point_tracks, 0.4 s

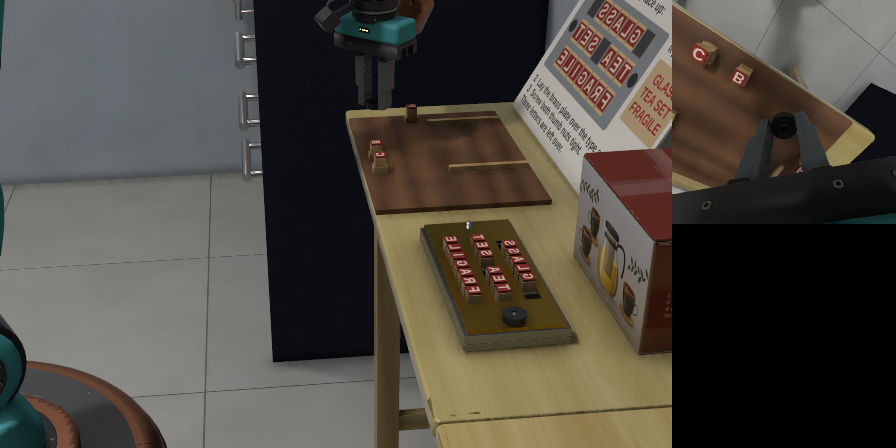R 56 -181 1499, 2 89 46, -78 -28 56, 24. Camera 606, -2 -89 -46
0: (373.8, 15.3, 1.443)
1: (386.4, 100.3, 1.486)
2: (361.6, 93.9, 1.511)

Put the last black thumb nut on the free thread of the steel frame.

0: (409.3, 20.2, 1.321)
1: (418.7, 111.4, 1.368)
2: (397.5, 106.7, 1.385)
